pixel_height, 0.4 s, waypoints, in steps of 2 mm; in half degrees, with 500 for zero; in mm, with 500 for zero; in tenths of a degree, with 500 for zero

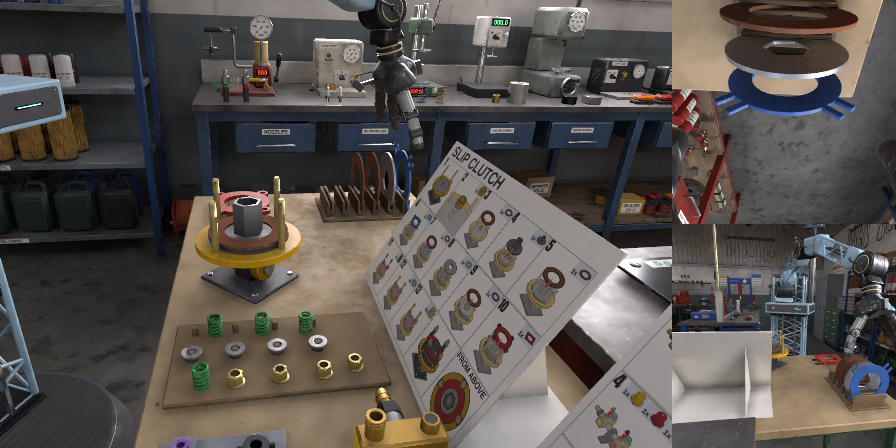R 178 263 1144, 29 96 5, -18 0 98, 152, tips 0 -90 176, 30 123 158, 0 88 178, -30 125 157. Base. Camera 1308, 2 41 91, 100 -4 0

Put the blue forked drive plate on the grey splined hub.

R399175464506500501500t500499499i500502498r500500500 B500500500
